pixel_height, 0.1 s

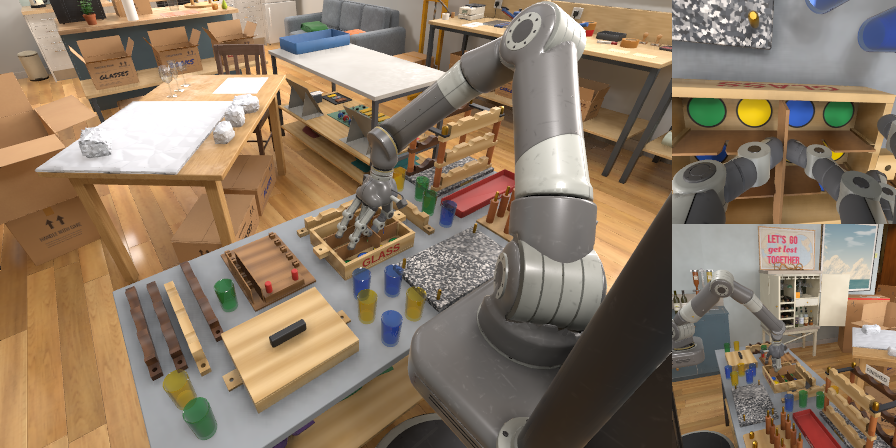R 86 688 850, -12 99 -6, -83 -13 -55, 0, tips 0 -12 175, 30 95 176, 0 9 177, -30 94 176. Base. Camera 784, -2 62 79, 100 3 0

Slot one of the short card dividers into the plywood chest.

R371229092499500500500t500515493i500501500m500477488r500500500 B500500500
